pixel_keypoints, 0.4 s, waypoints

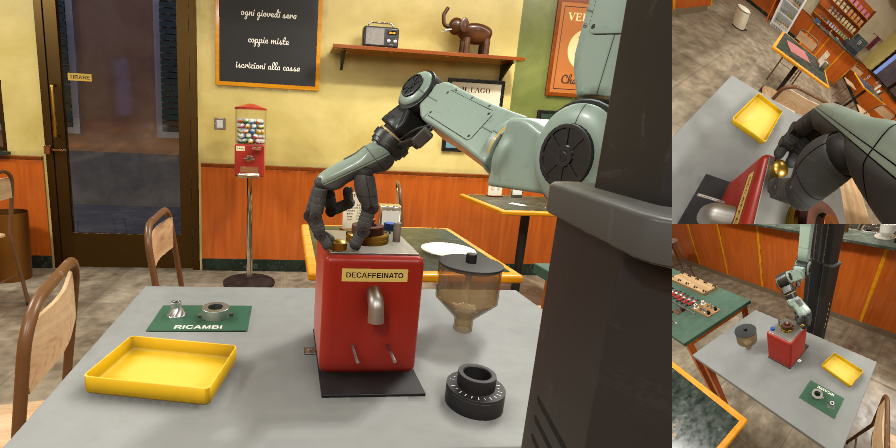R 8 24 747, -5 98 21, -100 -7 7, 26, tips 20 32 148, 31 79 150, 7 76 148, -14 51 67. Camera 418, 5 -98 -21

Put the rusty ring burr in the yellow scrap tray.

R512370496526482491490477501t500491500i500510500m500512501r501497508
